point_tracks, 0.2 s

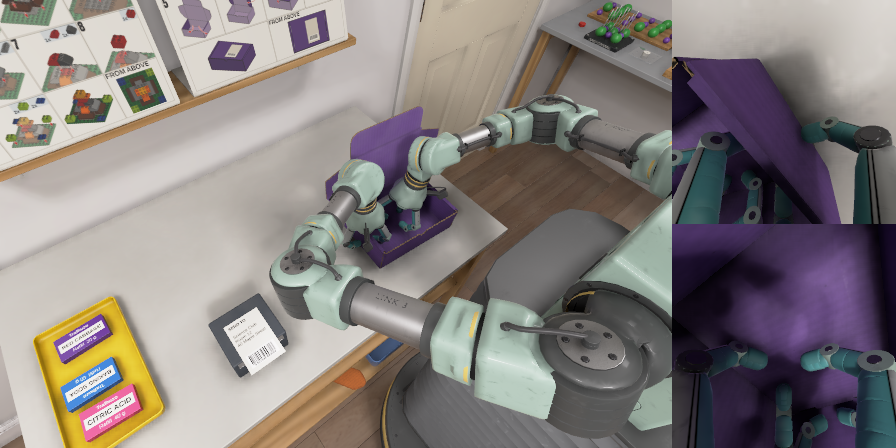R 160 -14 1037, -20 59 78, -43 67 -61, 40, tips 0 -27 130, 22 14 130, -26 15 133. L 81 38 978, 13 54 83, -84 50 -20, 28, tips 0 28 133, 11 -12 137, -19 -12 133. Base. Camera 1624, 2 -59 -80
0: (409.5, 188.8, 0.943)
1: (397.5, 210.8, 1.055)
2: (390.1, 225.2, 1.019)
3: (0.000, -0.027, 0.130)
4: (0.022, 0.014, 0.130)
5: (-0.026, 0.015, 0.133)
10: (363.6, 211.2, 0.879)
11: (358.8, 242.6, 0.973)
12: (374.3, 233.0, 0.983)
13: (0.000, 0.028, 0.133)
14: (0.011, -0.012, 0.137)
15: (-0.019, -0.012, 0.133)
base: (0.000, 0.000, 0.000)

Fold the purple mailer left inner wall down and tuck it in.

0: (409.9, 192.1, 0.951)
1: (398.2, 213.4, 1.064)
2: (390.3, 228.7, 1.025)
3: (0.000, -0.030, 0.133)
4: (0.025, 0.015, 0.132)
10: (359.1, 213.3, 0.876)
11: (359.0, 241.8, 0.974)
12: (369.6, 235.0, 0.980)
14: (0.005, -0.003, 0.132)
15: (-0.018, -0.010, 0.133)
